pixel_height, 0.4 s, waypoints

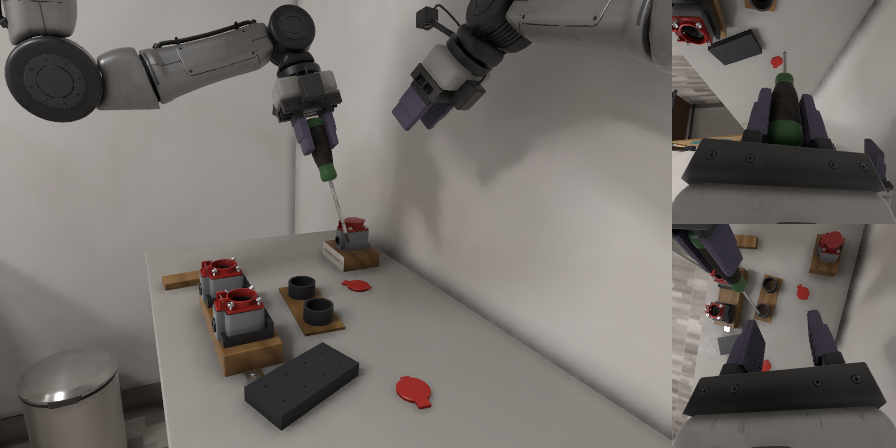R 121 26 642, -48 74 47, 70 -1 72, 50. L -23 76 667, 32 90 -29, 91 -20 38, 29. Base. Camera 372, 1 30 95, 100 -4 0

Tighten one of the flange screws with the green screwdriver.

R416114346500500499500 L279150282495421536471 B500500500
